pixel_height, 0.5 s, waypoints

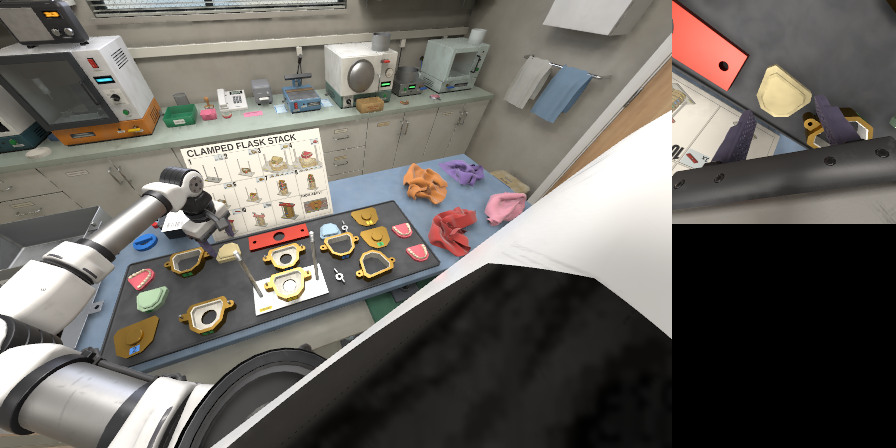R -343 539 404, 1 100 0, -35 0 -94, 69. Base. Camera 611, 0 75 66, 100 0 0

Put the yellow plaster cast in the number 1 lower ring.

R225248034500502500501
